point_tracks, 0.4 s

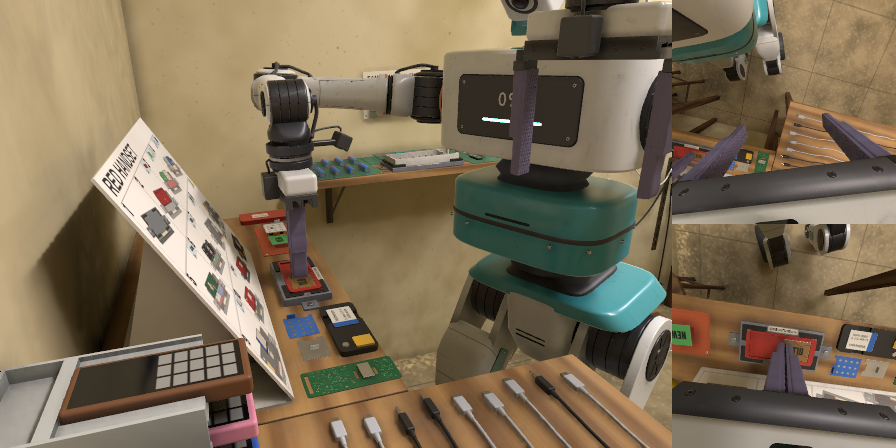R -59 70 781, 4 94 34, 28 31 -91, 1. L 264 -55 532, 4 94 34, 62 24 -74, 128. Base. Camera 358, -4 -94 -34
0: (292.6, 194.8, 0.741)
1: (296.7, 264.4, 0.791)
2: (299.4, 269.6, 0.772)
10: (592.9, 55.9, 0.492)
11: (652.6, 184.9, 0.477)
12: (516.3, 162.1, 0.587)
base: (0.000, 0.000, 0.000)

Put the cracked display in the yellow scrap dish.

0: (291.8, 184.4, 0.735)
1: (296.0, 255.2, 0.785)
2: (298.6, 260.1, 0.766)
